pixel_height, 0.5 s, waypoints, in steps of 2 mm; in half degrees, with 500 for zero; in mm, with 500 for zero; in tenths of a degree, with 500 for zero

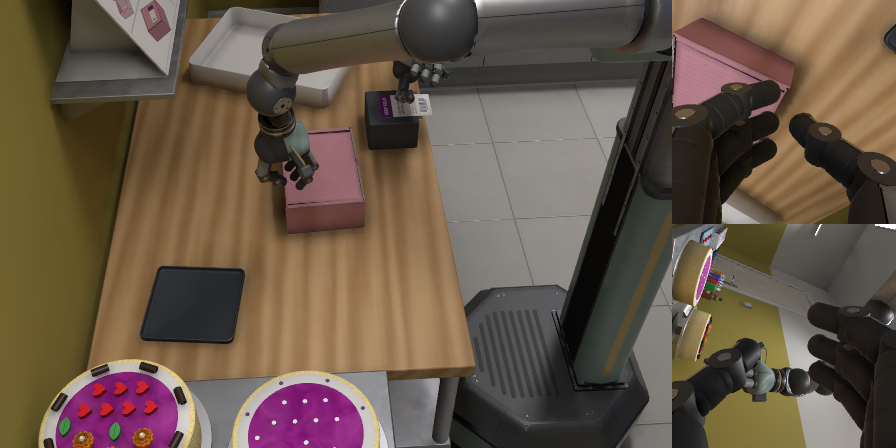R 143 941 1259, 2 -14 -99, 49 -86 13, 32, tips 0 -26 145, 23 24 147, 0 24 147, -23 24 147. L -101 969 1035, 4 98 22, -89 14 -43, 6, tips 0 13 145, 23 -12 147, 0 -11 147, -23 -11 146. Base. Camera 1992, -1 73 69, 100 2 0

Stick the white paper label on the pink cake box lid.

R434085508485565454501t500499501i500500500m500500500r500500500 L300184504475536520501t500501499i500500499m500500500r500500500 B500500500
